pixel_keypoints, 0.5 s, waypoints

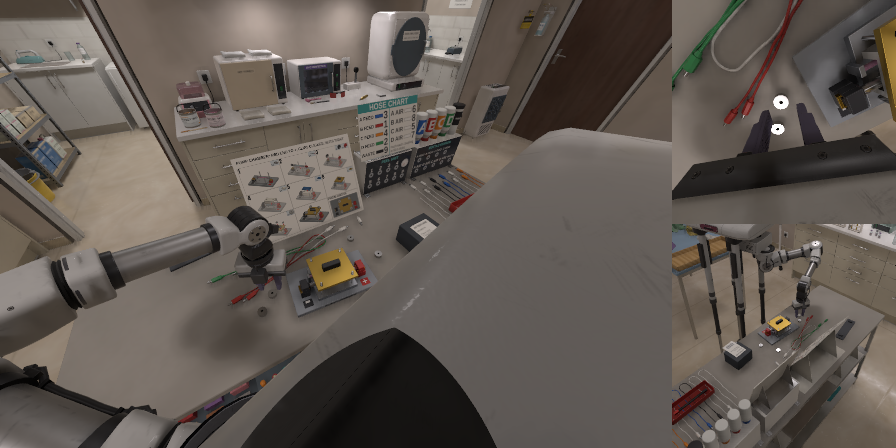R -178 164 606, 0 72 69, 100 -3 4, 36. Base. Camera 601, 0 -72 -69

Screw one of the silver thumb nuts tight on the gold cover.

R427565563426604552445600557 B500500500
